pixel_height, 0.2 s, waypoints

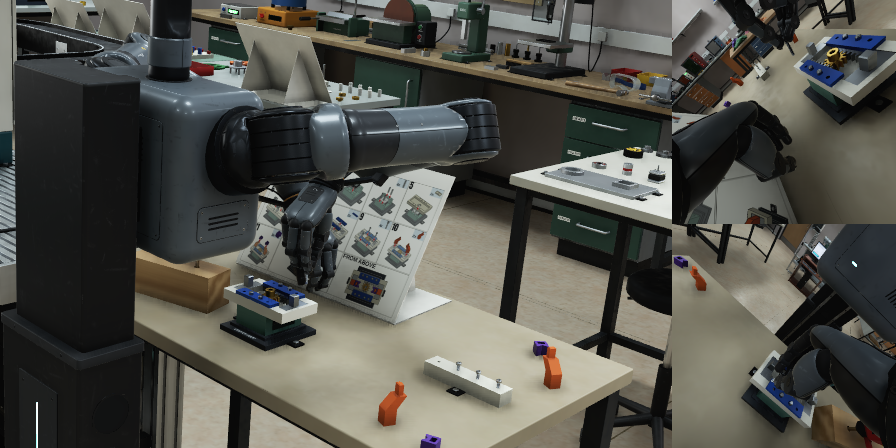R 0 597 1698, 1 100 -2, -57 -1 -82, 0, tips 16 38 123, 24 57 125, 6 52 123, -13 42 58. L 1 688 1852, 0 100 0, -66 0 75, 19, tips 17 -29 123, 25 -64 125, 6 -64 125, -13 -41 67. Base. Camera 734, 2 29 96, 100 -8 0

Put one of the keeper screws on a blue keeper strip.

R299264129501506501499t500502500i500499500m500499500r500500500 L307280046500500500501t500500500i500499500m500500500r500500500 B500500500
